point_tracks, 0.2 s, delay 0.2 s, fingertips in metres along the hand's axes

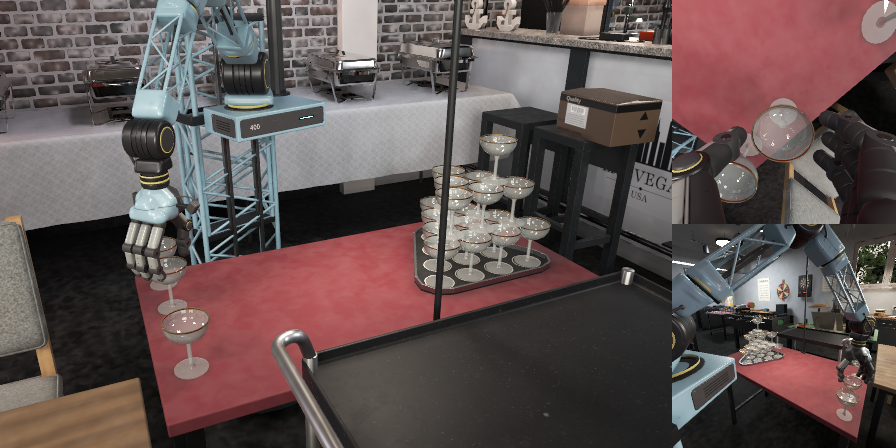R -385 79 1267, 1 92 39, -40 36 -84, 101, tips 0 -63 176, 30 54 178, 0 62 178, -30 55 178. Base. Camera 689, -1 -92 -39
0: (158.2, 208.5, 1.221)
1: (182.1, 247.3, 1.318)
2: (146.8, 269.3, 1.216)
3 thumb: (0.000, -0.063, 0.176)
4 index: (0.030, 0.054, 0.178)
5 middle: (0.000, 0.062, 0.178)
6 ring: (-0.030, 0.055, 0.178)
base: (0.000, 0.000, 0.000)

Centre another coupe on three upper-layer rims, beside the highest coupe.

0: (158.8, 214.8, 1.226)
1: (182.6, 253.0, 1.324)
2: (147.3, 275.3, 1.221)
5 middle: (0.000, 0.063, 0.178)
